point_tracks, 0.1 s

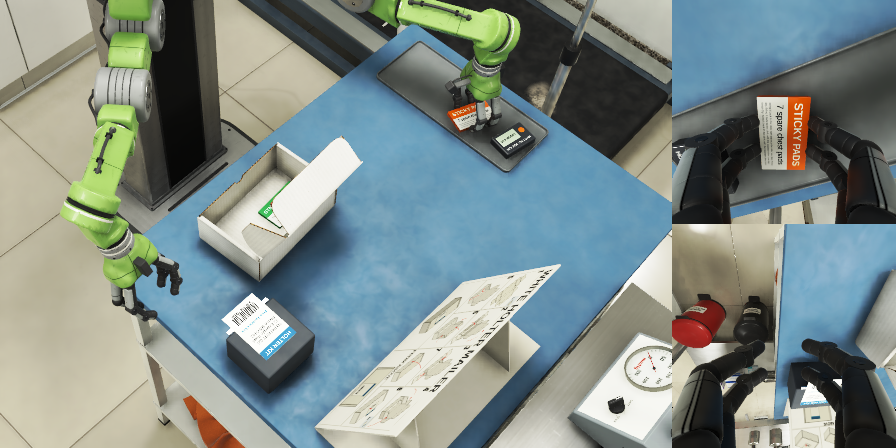R -320 130 1636, 26 62 74, 60 -70 38, 40, tips 18 -28 146, 18 28 147, -18 28 147, -18 -28 147. L 301 -245 2029, -6 53 84, -43 -78 46, 52, tips 19 33 147, 18 -35 146, -18 -34 146, -18 34 146. Base. Camera 1581, 7 -53 -84
0: (125.7, 255.8, 1.548)
1: (143.3, 308.5, 1.625)
2: (166.2, 283.7, 1.647)
3: (0.018, -0.028, 0.146)
4: (0.018, 0.028, 0.147)
5: (-0.018, 0.028, 0.147)
6: (-0.018, -0.028, 0.147)
10: (482.0, 75.5, 1.928)
11: (463.4, 100.3, 2.046)
12: (479.6, 123.7, 2.013)
13: (0.019, 0.033, 0.147)
14: (0.018, -0.035, 0.146)
15: (-0.018, -0.034, 0.146)
16: (-0.018, 0.034, 0.146)
base: (0.000, 0.000, 0.000)

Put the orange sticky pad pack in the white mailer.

0: (125.9, 255.7, 1.548)
1: (143.4, 308.5, 1.625)
2: (166.4, 283.7, 1.647)
4: (0.018, 0.028, 0.146)
10: (481.3, 76.5, 1.931)
11: (464.2, 103.5, 2.046)
12: (476.7, 121.9, 2.020)
13: (0.019, 0.024, 0.145)
14: (0.018, -0.023, 0.144)
15: (-0.018, -0.022, 0.144)
16: (-0.018, 0.024, 0.145)
